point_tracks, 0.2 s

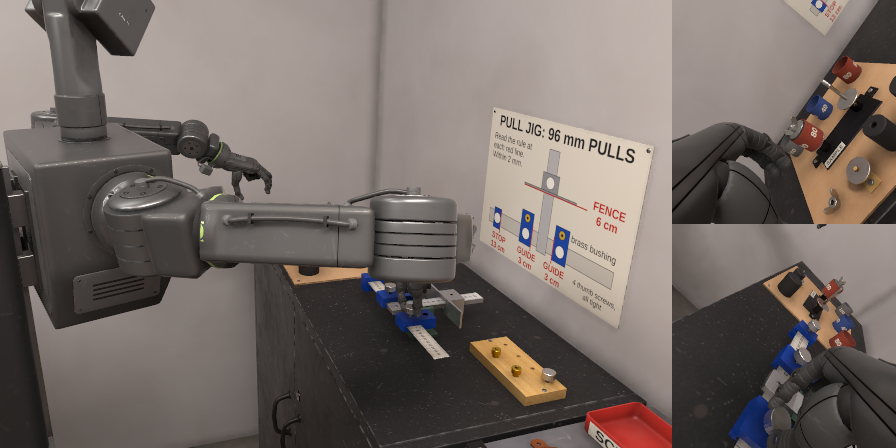R 133 149 1043, 1 94 34, -30 -33 90, 6, tips 6 26 105, 19 51 106, 6 37 59, -8 34 53, -17 33 48. L -204 -78 1442, 17 80 57, -94 30 -14, 53, tips 12 -6 104, 20 -72 105, 5 -72 106, -8 -34 56, -18 -33 50. Base. Camera 561, 2 -95 -33
0: (411.8, 244.4, 1.001)
1: (412.1, 309.5, 1.031)
2: (406.1, 302.9, 1.054)
3: (0.006, 0.026, 0.105)
4: (0.019, 0.051, 0.106)
5: (0.006, 0.037, 0.059)
6: (-0.008, 0.034, 0.053)
7: (-0.017, 0.033, 0.048)
10: (240.1, 149.5, 1.373)
11: (238.8, 196.0, 1.437)
12: (267.2, 187.2, 1.447)
13: (0.012, -0.006, 0.104)
14: (0.020, -0.072, 0.105)
15: (0.005, -0.072, 0.106)
16: (-0.008, -0.034, 0.056)
17: (-0.018, -0.033, 0.050)
base: (0.000, 0.000, 0.000)

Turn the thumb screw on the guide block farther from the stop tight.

0: (411.9, 244.4, 1.001)
1: (411.6, 308.7, 1.034)
2: (406.9, 303.7, 1.052)
3: (0.015, 0.035, 0.102)
4: (0.015, 0.043, 0.103)
5: (0.006, 0.037, 0.058)
6: (-0.008, 0.033, 0.054)
10: (240.1, 149.5, 1.374)
11: (238.8, 196.0, 1.437)
12: (267.2, 187.2, 1.447)
